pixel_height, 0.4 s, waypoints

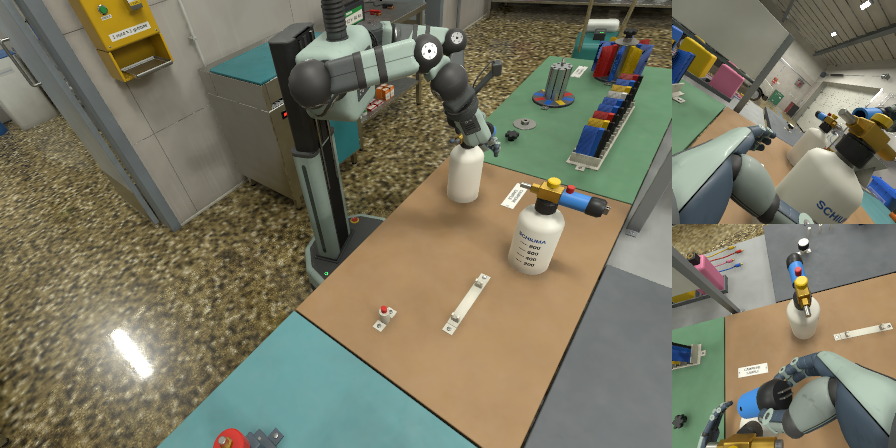R 283 472 762, 43 52 74, 21 74 -64, 31, tips 13 16 104, 21 60 105, 5 60 105, -9 36 47. L 323 633 944, -49 0 -87, -87 -2 49, 81, tips 13 27 93, 18 -105 94, 3 -106 95, -11 -106 92. Base. Camera 760, -10 68 72, 99 15 0

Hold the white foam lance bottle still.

R455143264524517484485t502521494i498489497m500488496r500500500 L472145127500500500500t500500501i500500500m500501501r500500500 B500500500
